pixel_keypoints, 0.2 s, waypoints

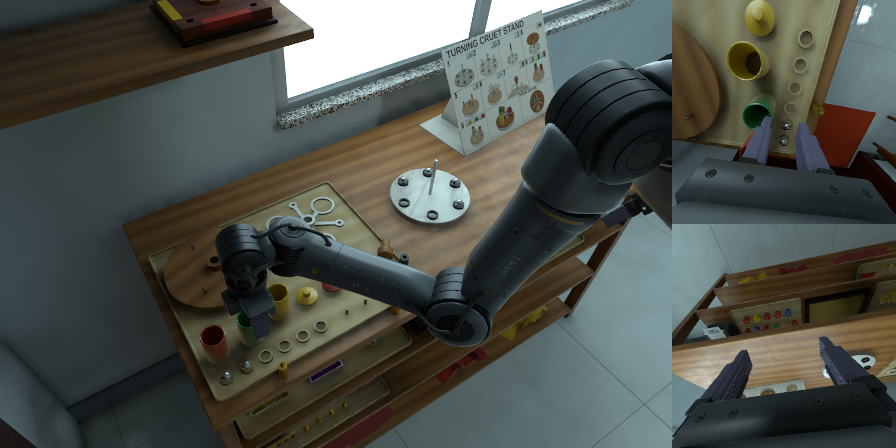R 632 -29 1092, -23 36 90, -84 39 -37, 94. L -148 184 934, 0 68 74, 53 62 -58, 35. Base. Camera 923, 0 -68 -73

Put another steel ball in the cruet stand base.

R831444500 L398620490415690490401659489 B500500500
